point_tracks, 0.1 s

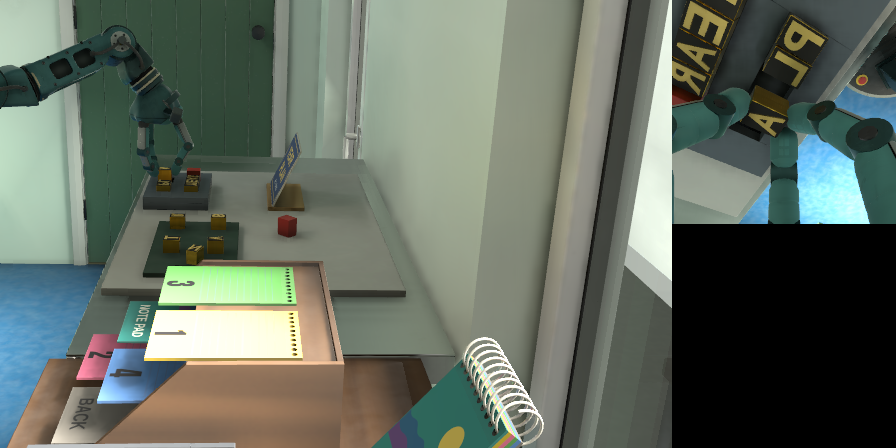R -347 -110 1649, -4 95 32, -100 -1 -10, 19, tips 0 -32 153, 9 5 153, -9 5 153. Camera 517, 5 -94 -33
0: (155.0, 105.3, 1.610)
1: (166.9, 166.6, 1.650)
2: (146.5, 166.3, 1.647)
3: (0.000, -0.032, 0.153)
4: (0.009, 0.005, 0.153)
5: (-0.009, 0.005, 0.153)

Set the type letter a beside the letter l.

0: (148.5, 106.7, 1.608)
1: (162.8, 167.2, 1.648)
2: (150.3, 168.2, 1.647)
3: (0.000, -0.019, 0.149)
4: (0.003, 0.002, 0.151)
5: (-0.003, 0.001, 0.150)
